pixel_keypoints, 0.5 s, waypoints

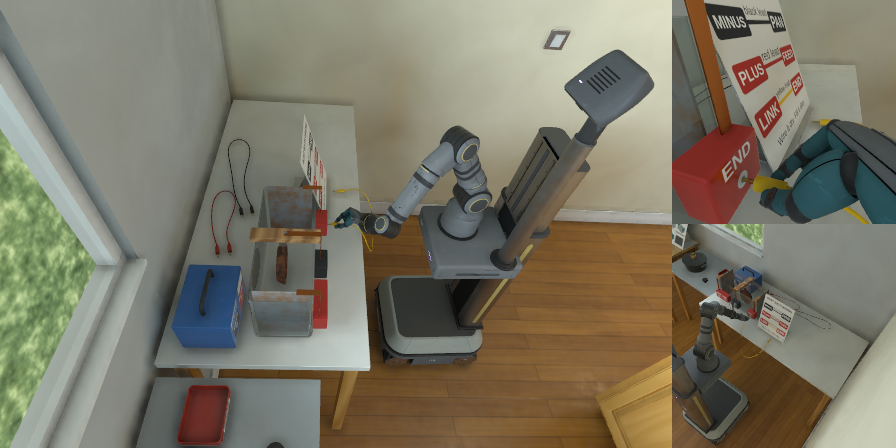R 5 -1 1327, -77 41 48, 1 -76 65, 2, tips 13 29 104, 13 50 106, 5 38 53. Base. Camera 1906, 7 -65 -76

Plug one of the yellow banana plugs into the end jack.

R526476500498500503498495498t502521491i504479491m500500500 B500500500
